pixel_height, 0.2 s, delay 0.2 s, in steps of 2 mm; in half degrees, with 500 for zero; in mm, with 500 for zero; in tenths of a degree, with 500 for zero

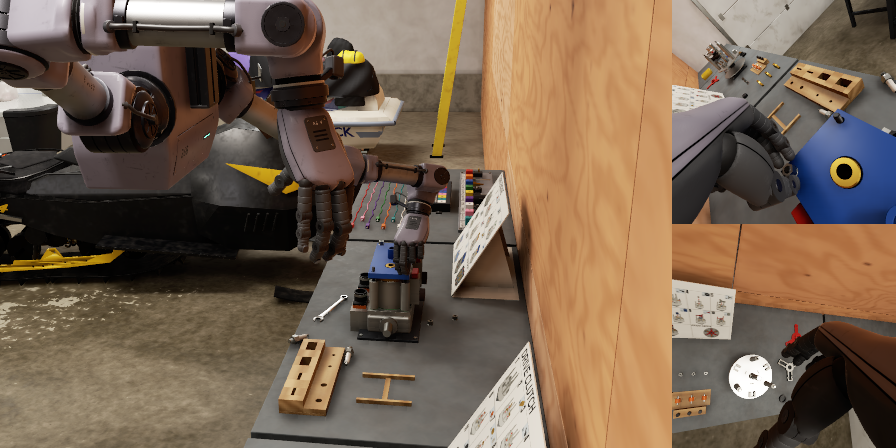R -45 301 879, -36 89 29, 62 46 -64, 96, tips 15 -12 123, 26 105 124, 5 106 125, -16 106 122, -40 102 103. L 158 763 1811, 1 100 -1, 41 1 91, 16, tips 15 -32 124, 22 -63 126, 5 -63 125, -11 -40 65, -27 -38 59. Base. Camera 1753, -1 33 94, 100 2 0

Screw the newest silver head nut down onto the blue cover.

R304216726t500500500 L404262501501498501509t501507501i500498499m500497500r500500501l500500501 B500500500
